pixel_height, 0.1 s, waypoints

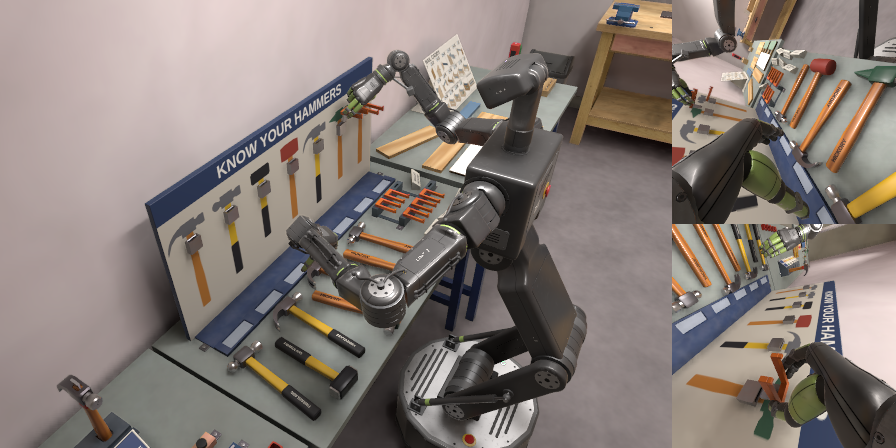R 40 793 1619, -55 76 34, -52 0 -85, 40, tips 15 19 124, 24 75 125, 7 75 125, -10 42 56, -22 41 51. L -67 983 1082, -26 94 23, -67 0 -74, 96, tips 15 12 123, 21 -106 124, 4 -106 125, -13 -107 122, -28 -104 102. Base. Camera 1186, -1 62 78, 100 2 0

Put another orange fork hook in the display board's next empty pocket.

R348109390500500501486t502528492i498485497m500486496r500499501l501499501 L318256204500500501500 B500500500
